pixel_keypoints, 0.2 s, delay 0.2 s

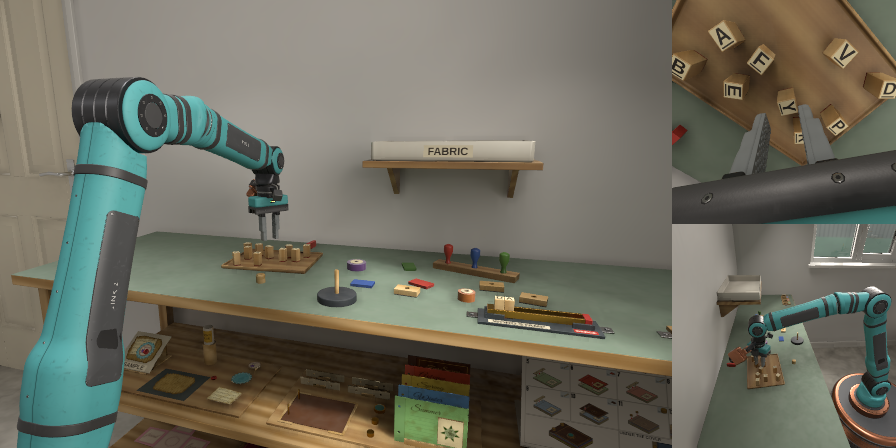R -200 35 1278, 0 98 20, -76 13 -64, 30. Base. Camera 1163, -1 -98 -20

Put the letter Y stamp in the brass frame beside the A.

R431469503439525503425529503 B500500500
